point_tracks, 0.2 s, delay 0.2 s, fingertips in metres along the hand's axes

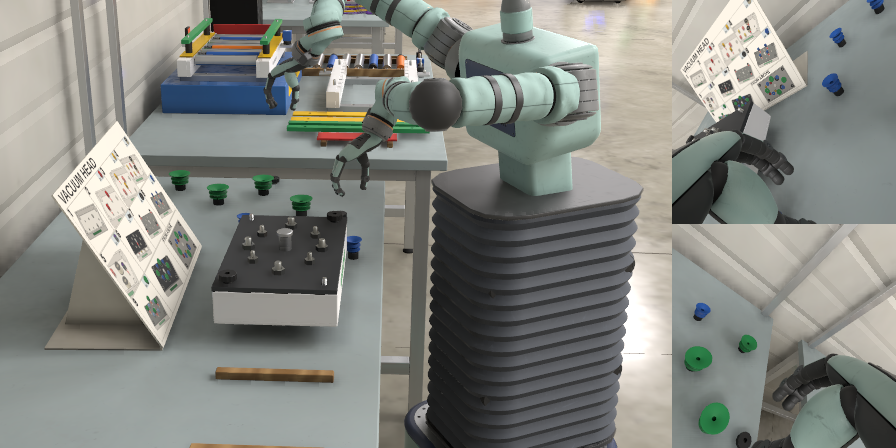R -119 -269 2126, 0 93 37, -88 -18 44, 38, tips 12 14 104, 20 64 106, 6 65 105. L 32 -75 1928, 0 93 36, 82 -21 53, 45, tips 13 -11 105, 20 -68 106, 5 -68 105. Base. Camera 750, 0 -93 -37
0: (280.9, 49.9, 2.082)
1: (293.0, 104.8, 2.113)
2: (271.0, 101.6, 2.139)
3 thumb: (0.012, 0.014, 0.104)
4 index: (0.020, 0.064, 0.106)
5 middle: (0.006, 0.065, 0.105)
10: (350.8, 129.1, 1.885)
11: (363.4, 183.3, 1.945)
12: (337.5, 189.2, 1.911)
13 thumb: (0.013, -0.011, 0.105)
14 index: (0.020, -0.068, 0.106)
15 middle: (0.005, -0.068, 0.105)
base: (0.000, 0.000, 0.000)

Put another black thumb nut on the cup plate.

0: (280.9, 49.9, 2.082)
1: (293.0, 104.8, 2.114)
2: (270.9, 101.7, 2.139)
3 thumb: (0.013, 0.014, 0.104)
10: (341.0, 132.7, 1.972)
11: (354.3, 185.1, 2.029)
12: (327.1, 189.4, 2.003)
